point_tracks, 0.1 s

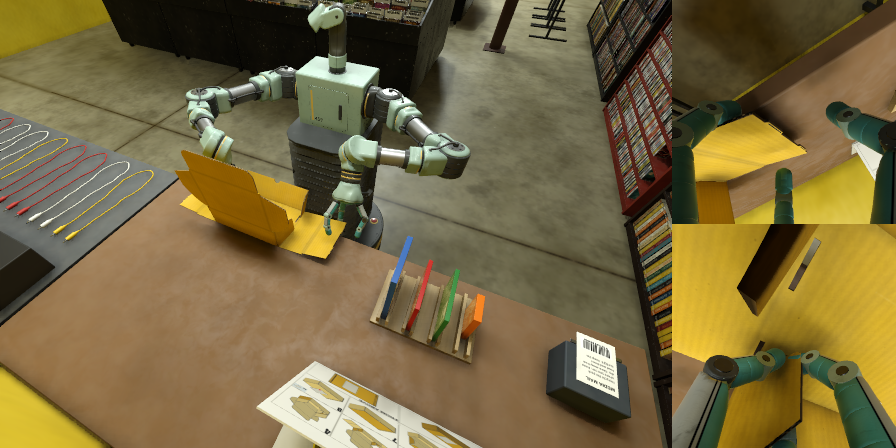R -353 -45 1021, -7 74 67, 89 35 -30, 0, tips 0 -7 144, 3 9 144, -5 3 145. L 20 17 936, -15 95 27, 91 24 -33, 84, tips 0 50 146, 44 -25 147, -43 -25 147. Base. Camera 768, 0 -65 -76
0: (224.4, 180.2, 0.941)
1: (228.2, 208.8, 1.024)
2: (232.9, 210.9, 1.018)
3: (0.000, -0.007, 0.144)
4: (0.003, 0.009, 0.144)
5: (-0.005, 0.003, 0.145)
10: (347.6, 190.6, 0.904)
11: (357.2, 232.7, 0.919)
12: (326.2, 224.5, 0.953)
13: (0.000, 0.050, 0.146)
14: (0.044, -0.025, 0.147)
15: (-0.043, -0.025, 0.147)
base: (0.000, 0.000, 0.000)

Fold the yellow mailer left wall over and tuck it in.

0: (225.2, 184.3, 0.951)
1: (225.2, 210.3, 1.041)
2: (238.3, 215.9, 1.024)
3: (0.000, 0.019, 0.127)
4: (-0.024, -0.015, 0.115)
5: (0.028, -0.016, 0.113)
10: (344.0, 176.6, 0.867)
11: (353.8, 220.7, 0.882)
12: (321.9, 212.7, 0.916)
13: (0.000, 0.051, 0.146)
14: (0.043, -0.025, 0.147)
15: (-0.043, -0.025, 0.146)
